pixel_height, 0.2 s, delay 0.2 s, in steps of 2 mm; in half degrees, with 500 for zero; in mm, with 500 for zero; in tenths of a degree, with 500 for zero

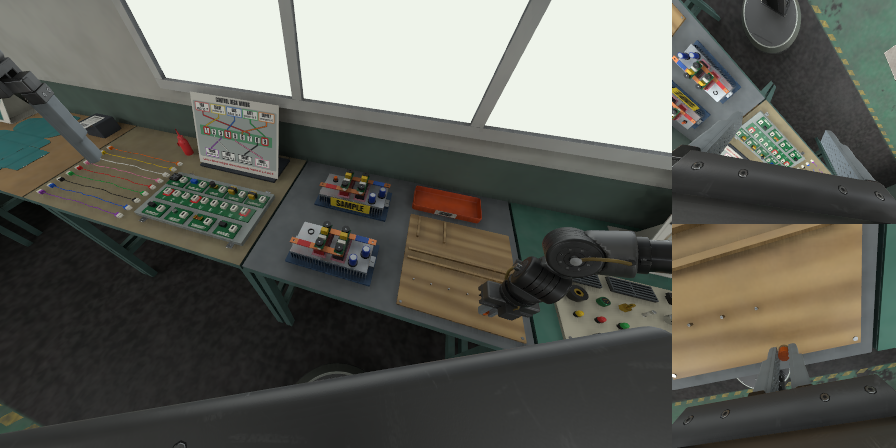R 418 652 200, 0 100 0, 95 0 -31, 14. L -366 170 227, 0 100 0, -94 0 -35, 110. Base. Camera 1533, 0 79 61, 100 0 0

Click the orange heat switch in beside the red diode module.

R451289454500500500486 L029160681500500500500 B500500500
